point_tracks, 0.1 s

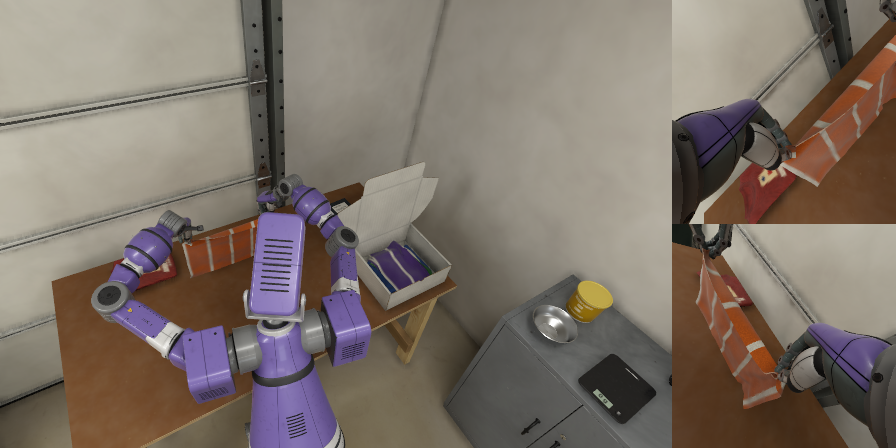R -279 -34 1615, -8 71 70, -88 -37 28, 0, tips 15 48 121, 23 54 124, 4 55 124, -12 52 122. L -549 62 1488, -8 71 70, 23 70 -68, 0, tips 15 -44 122, 20 -57 125, 5 -54 124, -13 -51 122. Base. Camera 1390, 8 -71 -70
0: (264.7, 191.9, 1.531)
1: (268.2, 215.5, 1.612)
2: (264.1, 213.7, 1.618)
3: (0.015, 0.048, 0.121)
4: (0.023, 0.054, 0.124)
5: (0.004, 0.055, 0.124)
6: (-0.012, 0.052, 0.122)
10: (181.6, 216.6, 1.403)
11: (187.8, 241.7, 1.481)
12: (187.9, 237.8, 1.494)
13: (0.015, -0.044, 0.122)
14: (0.020, -0.057, 0.125)
15: (0.005, -0.054, 0.124)
16: (-0.013, -0.051, 0.122)
base: (0.000, 0.000, 0.000)

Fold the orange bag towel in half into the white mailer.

0: (265.7, 197.1, 1.545)
1: (269.1, 220.1, 1.626)
2: (265.0, 218.3, 1.632)
3: (0.020, 0.076, 0.104)
4: (0.019, 0.034, 0.114)
5: (0.005, 0.047, 0.120)
6: (-0.012, 0.053, 0.122)
10: (183.2, 222.2, 1.416)
11: (189.2, 246.8, 1.494)
12: (189.2, 242.9, 1.507)
13: (0.020, -0.076, 0.103)
14: (0.020, -0.034, 0.114)
15: (0.005, -0.046, 0.120)
16: (-0.013, -0.052, 0.122)
